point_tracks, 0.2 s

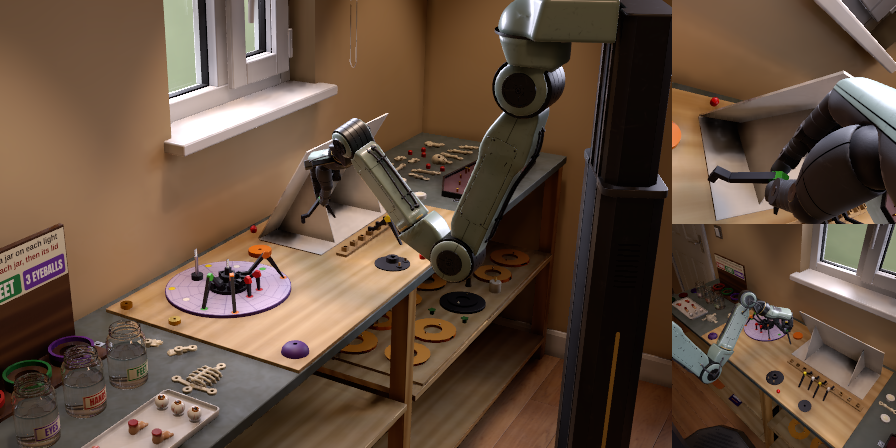R -34 -65 2317, -3 81 58, -35 -55 76, 0, tips 19 45 148, 22 67 150, 8 54 75, -13 52 67. Base. Camera 979, 1 -93 -37
0: (322.4, 153.4, 2.247)
1: (322.5, 198.1, 2.310)
2: (319.7, 193.7, 2.325)
3: (0.019, 0.045, 0.148)
4: (0.022, 0.067, 0.150)
5: (0.008, 0.054, 0.075)
6: (-0.013, 0.052, 0.067)
base: (0.000, 0.000, 0.000)

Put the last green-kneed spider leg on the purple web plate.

0: (300.9, 162.8, 2.209)
1: (301.4, 207.6, 2.272)
2: (297.4, 203.2, 2.286)
3: (0.021, 0.053, 0.146)
4: (0.024, 0.058, 0.147)
